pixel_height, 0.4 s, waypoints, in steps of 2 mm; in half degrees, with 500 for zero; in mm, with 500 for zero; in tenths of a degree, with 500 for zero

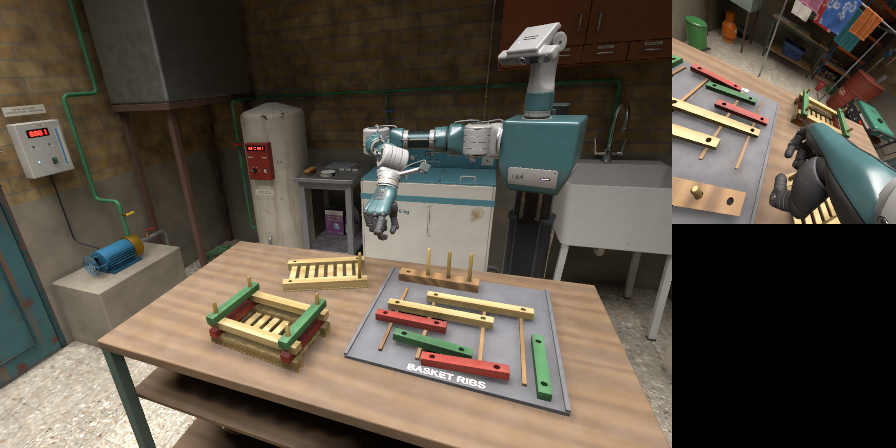R 118 414 898, 12 99 -7, -59 1 -81, 13, tips 17 27 107, 17 67 107, 6 43 74, -10 41 66, -22 39 59. Base. Camera 1427, -2 38 93, 100 6 0

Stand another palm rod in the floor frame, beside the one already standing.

R406237506526484543501t500500500i499499500m500500500r500500500l500500500
